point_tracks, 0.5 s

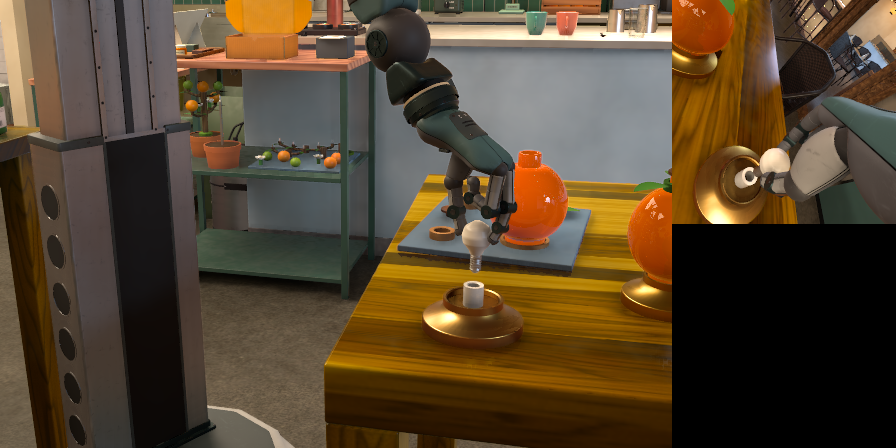R 164 5 925, 1 95 30, 70 21 -68, 17, tips 16 24 124, 15 68 125, 6 45 63. Camera 409, -1 -95 -30
0: (481.5, 124.7, 0.889)
1: (463.8, 224.2, 0.938)
2: (490.3, 231.0, 0.912)
3: (0.016, 0.024, 0.124)
4: (0.015, 0.068, 0.125)
5: (0.006, 0.045, 0.063)

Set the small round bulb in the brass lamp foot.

0: (479.9, 136.7, 0.894)
1: (467.5, 236.4, 0.937)
2: (483.3, 240.6, 0.922)
3: (0.016, 0.034, 0.123)
4: (0.017, 0.059, 0.123)
